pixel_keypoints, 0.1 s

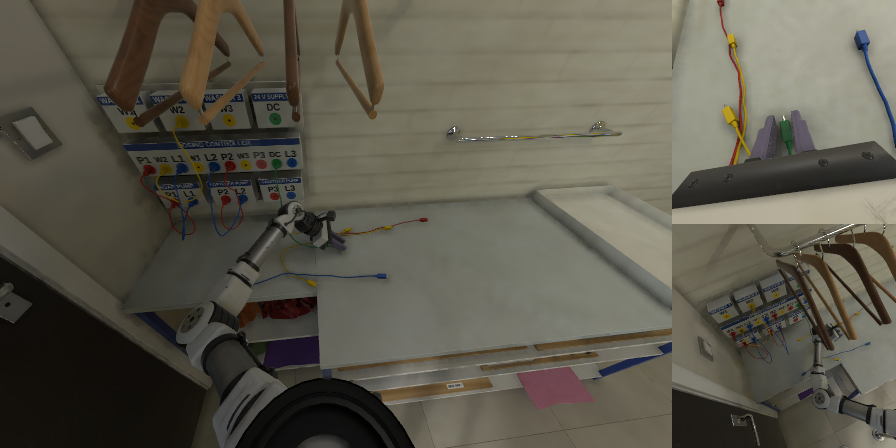R 21 72 807, 71 47 52, 10 66 -74, 22. Base. Camera 609, 0 -74 -67

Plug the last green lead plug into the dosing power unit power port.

R479506499503521504505537494 B500500500
